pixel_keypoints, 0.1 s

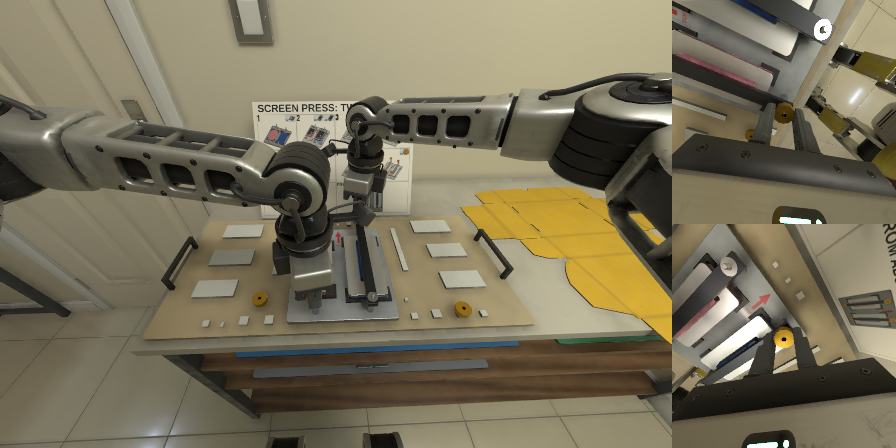R 55 -22 518, 0 75 67, 36 -62 70, 25. L -37 111 367, 0 75 66, 22 64 -73, 25. Base. Camera 1231, 0 -75 -66

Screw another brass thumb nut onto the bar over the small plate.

R527413500522497487523473512 L470523500482621494471580506 B500500500
